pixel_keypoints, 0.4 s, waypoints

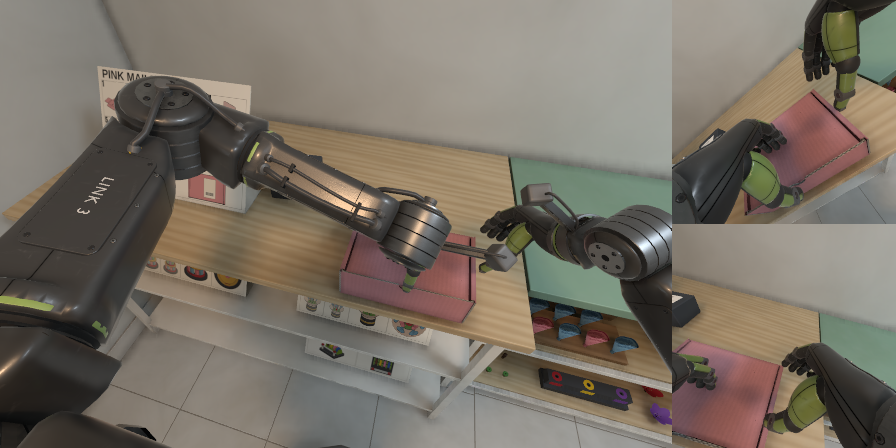R 267 41 553, -40 51 76, 37 -67 64, 74, tips 15 3 124, 21 92 125, 4 91 125, -12 92 121, -27 90 109. L 133 75 556, 1 68 73, -30 70 -65, 67, tips 15 -6 124, 21 -89 125, 4 -87 126, -12 -89 122, -28 -91 109. Base. Head 16 47. Camera 570, 0 -68 -73

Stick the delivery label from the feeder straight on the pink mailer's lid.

R712478499648561503651508496t500500500i500500500m500500500r500500500l499504498 L589479469571585469579523478t500500500i500500500m500499500r499500500l501501500 B500500500 E500500
